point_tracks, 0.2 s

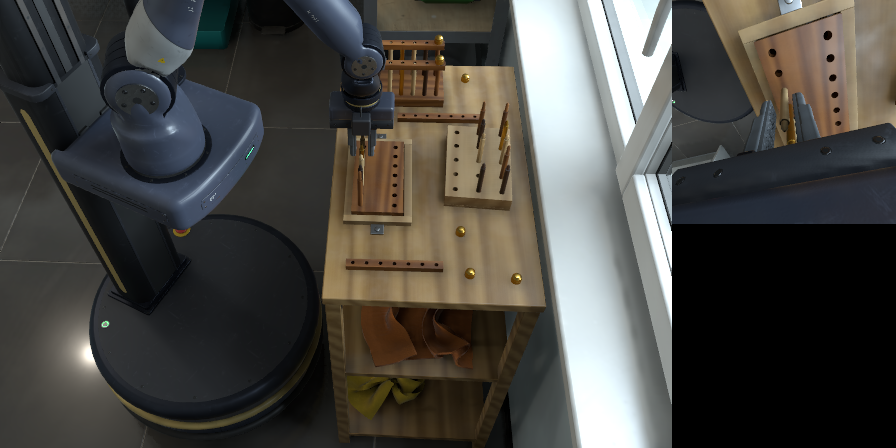R 49 -141 1253, 4 60 80, 100 2 -6, 22. Base. Camera 992, -4 -60 -80
0: (360.8, 98.8, 1.157)
1: (350.0, 147.0, 1.254)
2: (372.5, 147.4, 1.252)
base: (0.000, 0.000, 0.000)

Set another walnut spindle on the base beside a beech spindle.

0: (360.7, 93.4, 1.147)
1: (349.8, 142.3, 1.244)
2: (372.5, 142.7, 1.242)
